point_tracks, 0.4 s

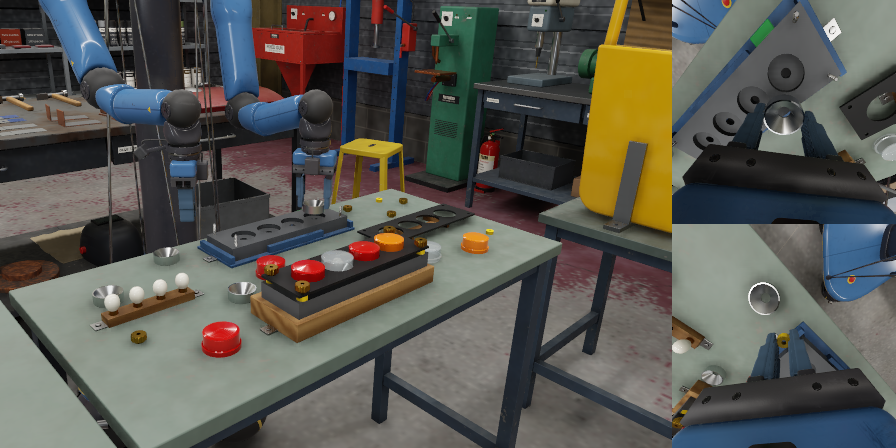R -316 -22 1242, -3 94 35, -14 -35 93, 18. L -52 -52 1374, -3 94 35, 99 8 -11, 52. Base. Camera 525, 3 -94 -35
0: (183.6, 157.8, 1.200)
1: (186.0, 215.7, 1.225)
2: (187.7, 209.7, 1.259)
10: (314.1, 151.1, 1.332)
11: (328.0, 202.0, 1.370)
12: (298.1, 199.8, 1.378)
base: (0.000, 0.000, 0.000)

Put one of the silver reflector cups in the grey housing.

0: (209.3, 150.3, 1.230)
1: (211.4, 206.3, 1.259)
2: (212.2, 201.9, 1.286)
10: (315.4, 145.7, 1.374)
11: (327.3, 195.4, 1.411)
12: (301.1, 192.7, 1.423)
